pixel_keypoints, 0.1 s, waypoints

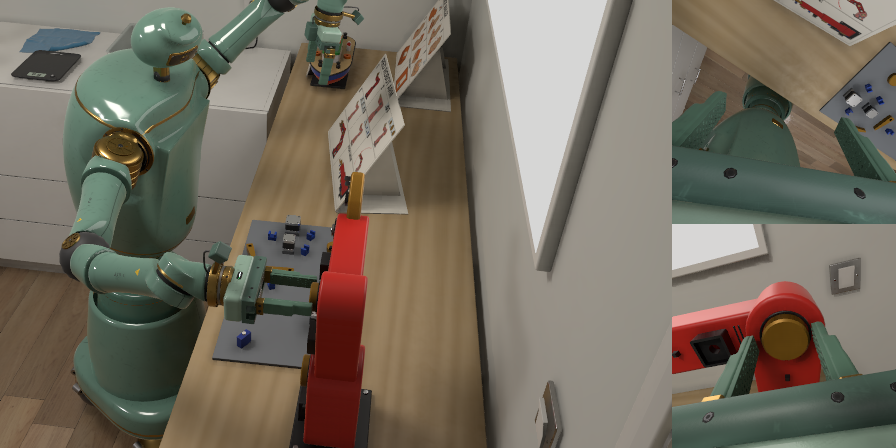R -45 111 1177, 99 11 -4, -10 58 -81, 54. L -47 -386 1860, -21 79 58, 28 62 -73, 110. Base. Camera 1128, 6 -81 -59

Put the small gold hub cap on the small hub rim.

R383583506461575506454621506 L490199500487285500474249500 B500500500
